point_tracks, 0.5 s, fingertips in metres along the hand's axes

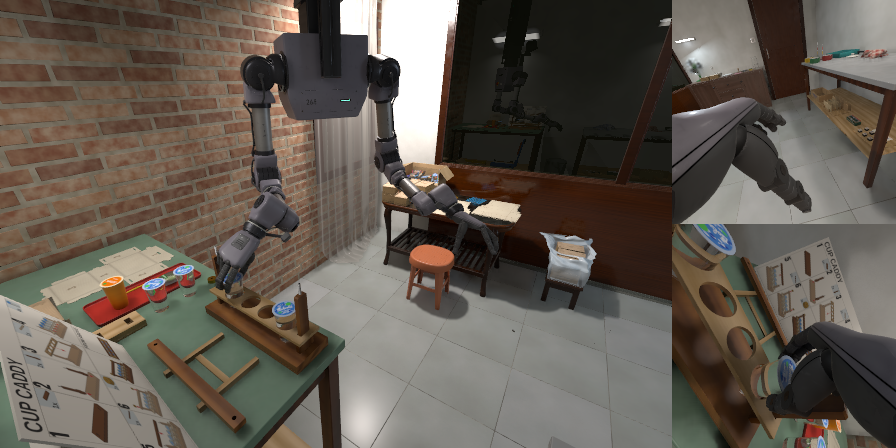R -279 157 830, -37 83 42, -32 31 -89, 49, tips 15 14 124, 23 77 125, 5 78 125, -12 43 55, -28 40 51. L 456 88 1011, -2 100 -10, -83 4 55, 96, tips 15 12 123, 26 -105 124, 5 -106 125, -16 -106 122, -40 -102 103. Base. Camera 1380, -3 -91 -40
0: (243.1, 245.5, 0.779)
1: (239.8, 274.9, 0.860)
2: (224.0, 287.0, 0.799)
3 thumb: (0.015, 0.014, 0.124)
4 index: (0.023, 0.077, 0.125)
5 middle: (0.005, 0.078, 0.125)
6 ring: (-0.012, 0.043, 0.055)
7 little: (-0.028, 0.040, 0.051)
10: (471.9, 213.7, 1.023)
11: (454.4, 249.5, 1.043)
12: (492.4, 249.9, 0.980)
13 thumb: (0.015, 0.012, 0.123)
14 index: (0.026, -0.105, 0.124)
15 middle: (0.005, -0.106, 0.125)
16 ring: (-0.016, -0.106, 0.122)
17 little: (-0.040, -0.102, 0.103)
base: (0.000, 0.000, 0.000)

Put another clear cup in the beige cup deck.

0: (243.5, 248.1, 0.783)
1: (238.7, 278.5, 0.857)
2: (226.4, 288.0, 0.809)
3 thumb: (0.015, 0.026, 0.123)
4 index: (0.022, 0.071, 0.125)
5 middle: (0.005, 0.072, 0.123)
6 ring: (-0.012, 0.042, 0.056)
10: (471.9, 213.7, 1.023)
11: (454.4, 249.5, 1.043)
12: (492.4, 249.8, 0.980)
